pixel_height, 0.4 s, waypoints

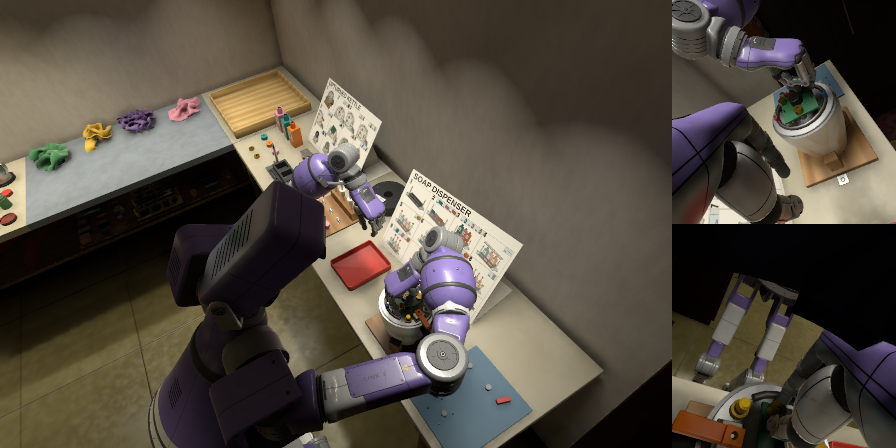R 70 956 568, 0 100 0, -98 0 -21, 4, tips 15 33 124, 16 60 125, 7 44 71, -10 41 62. L -1 891 780, 0 100 0, -63 0 78, 10, tips 15 -29 124, 16 -65 125, 7 -43 74, -10 -41 65. Base. Camera 1151, -8 74 67, 99 11 0

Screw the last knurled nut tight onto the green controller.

R401304195500547500496t502521492i504478491m500500496r500501496 L368229261500500500499t500499500i500501500m499500500r500500500 B500500500
